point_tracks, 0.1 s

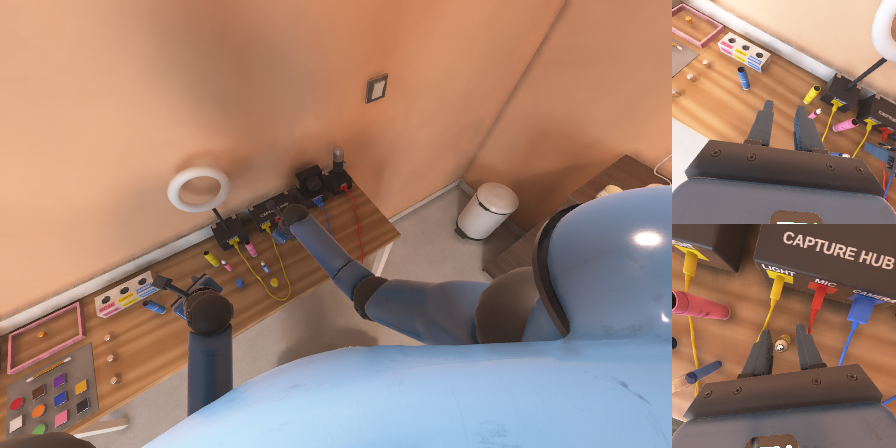R -199 44 935, -37 28 88, 53 -72 45, 34. L -373 162 660, -62 -4 78, 58 -69 43, 31. Base. Camera 1656, 0 -53 -85
0: (287.2, 226.0, 0.829)
1: (275.7, 240.6, 0.922)
2: (284.9, 229.6, 0.947)
10: (198.9, 298.8, 0.566)
11: (197.4, 278.6, 0.671)
12: (181.0, 294.3, 0.649)
base: (0.000, 0.000, 0.000)

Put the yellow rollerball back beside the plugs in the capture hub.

0: (286.2, 222.8, 0.813)
1: (274.6, 238.0, 0.907)
2: (284.0, 226.9, 0.931)
10: (198.9, 298.9, 0.565)
11: (197.4, 278.7, 0.671)
12: (181.0, 294.4, 0.649)
